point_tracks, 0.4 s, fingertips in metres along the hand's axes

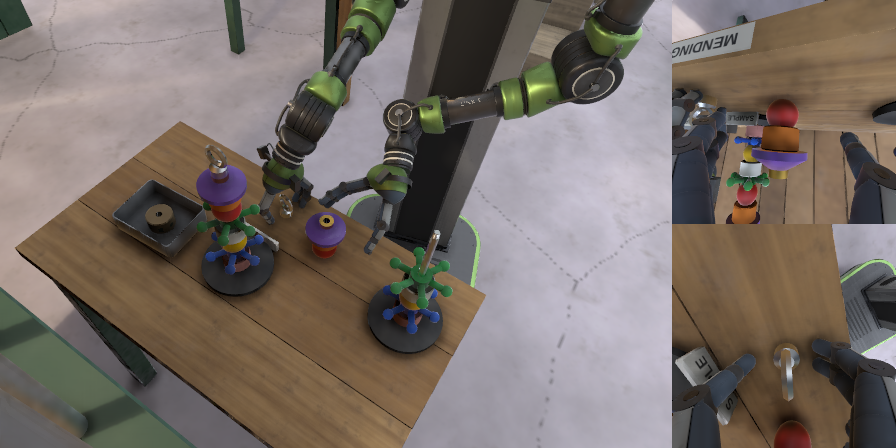R -111 -33 1079, -5 59 81, 74 -53 43, 62, tips 0 -40 146, 12 39 147, -12 38 147. L 25 -2 1015, -69 71 13, 60 67 -44, 126, tips 0 72 146, 12 -71 147, -12 -71 147. Base. Camera 880, 5 -58 -81
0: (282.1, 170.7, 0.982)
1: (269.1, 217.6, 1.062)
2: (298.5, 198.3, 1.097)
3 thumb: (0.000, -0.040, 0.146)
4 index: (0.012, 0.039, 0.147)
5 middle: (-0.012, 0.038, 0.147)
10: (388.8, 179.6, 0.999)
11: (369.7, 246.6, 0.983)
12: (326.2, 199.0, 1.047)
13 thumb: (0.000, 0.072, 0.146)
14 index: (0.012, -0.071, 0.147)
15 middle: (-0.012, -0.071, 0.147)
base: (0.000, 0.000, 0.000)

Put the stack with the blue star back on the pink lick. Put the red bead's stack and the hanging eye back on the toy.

0: (281.9, 170.8, 0.982)
1: (269.0, 217.7, 1.062)
2: (298.4, 198.3, 1.097)
3 thumb: (0.000, -0.040, 0.145)
5 middle: (-0.012, 0.039, 0.147)
10: (368.2, 200.7, 1.006)
11: (343.3, 261.0, 0.998)
12: (312.1, 224.8, 1.046)
13 thumb: (0.000, 0.051, 0.146)
14 index: (0.012, -0.052, 0.147)
15 middle: (-0.012, -0.052, 0.147)
